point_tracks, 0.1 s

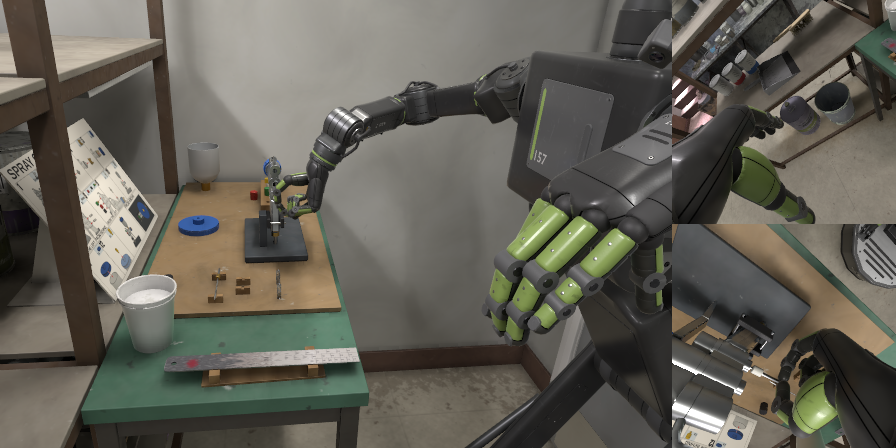R -131 -37 1047, -93 37 2, 35 86 37, 0, tips 19 39 106, 21 53 108, 6 45 63, -10 43 56, -22 42 51. L 170 56 348, -4 92 40, 98 -3 17, 96, tips 15 12 123, 21 -106 124, 4 -106 125, -13 -107 122, -28 -104 102. Base. Camera 534, 4 -92 -40
0: (325.6, 184.5, 1.045)
1: (271.2, 201.3, 1.043)
2: (275.0, 209.6, 1.051)
3: (0.019, 0.039, 0.106)
4: (0.021, 0.053, 0.108)
5: (0.006, 0.045, 0.063)
6: (-0.010, 0.043, 0.056)
7: (-0.022, 0.042, 0.051)
10: (622.7, 133.5, 0.300)
11: (647.7, 297.3, 0.358)
12: (499.3, 306.6, 0.338)
13: (0.015, 0.012, 0.123)
14: (0.021, -0.106, 0.124)
15: (0.004, -0.106, 0.125)
16: (-0.013, -0.107, 0.122)
17: (-0.028, -0.104, 0.102)
base: (0.000, 0.000, 0.000)

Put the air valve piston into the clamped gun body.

0: (325.6, 184.1, 1.046)
1: (271.3, 201.0, 1.045)
2: (275.1, 209.3, 1.052)
3: (0.020, 0.047, 0.102)
4: (0.021, 0.045, 0.103)
5: (0.006, 0.044, 0.063)
6: (-0.010, 0.043, 0.055)
7: (-0.021, 0.042, 0.051)
10: (623.0, 133.5, 0.300)
11: (647.7, 297.4, 0.358)
12: (499.4, 306.5, 0.338)
